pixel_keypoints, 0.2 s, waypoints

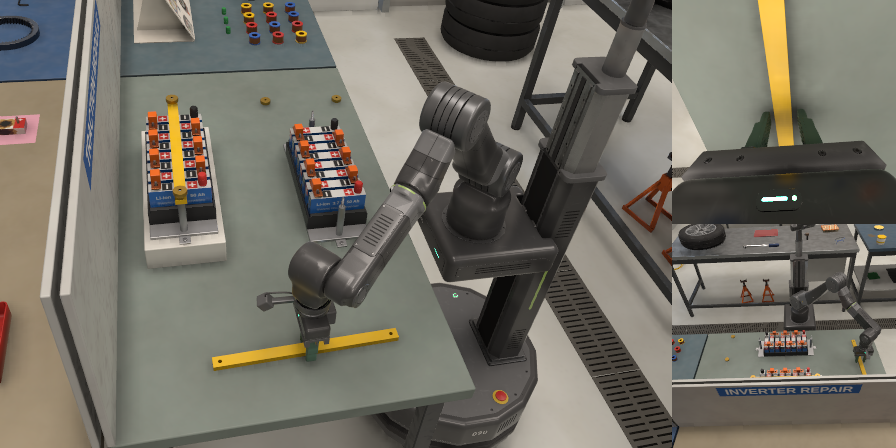R -54 239 1291, -8 72 68, -25 -68 69, 38. Base. Camera 1067, 8 -73 -68

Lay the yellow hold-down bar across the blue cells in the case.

R475622500473686510470674490 B500500500
